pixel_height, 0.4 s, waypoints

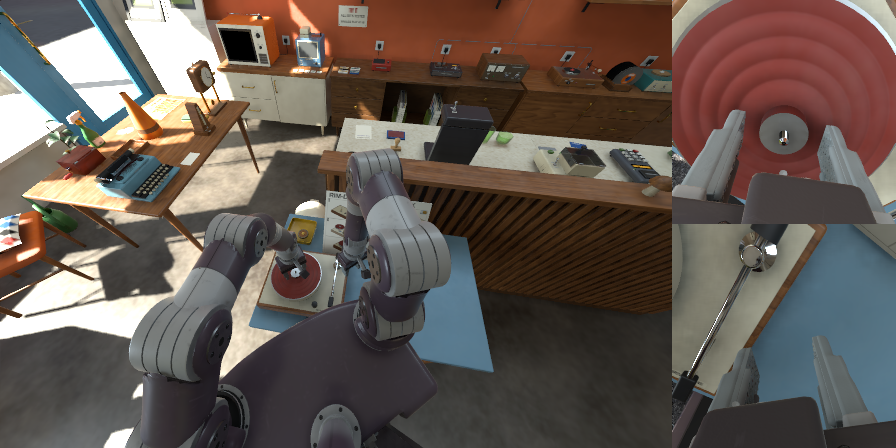R 56 770 352, 0 100 0, 83 1 55, 44. L -158 806 355, 0 100 0, 87 0 49, 59. Base. Camera 928, 0 81 58, 100 0 0

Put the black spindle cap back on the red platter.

R338274150500498499500 L279264171500500500500 B500500500
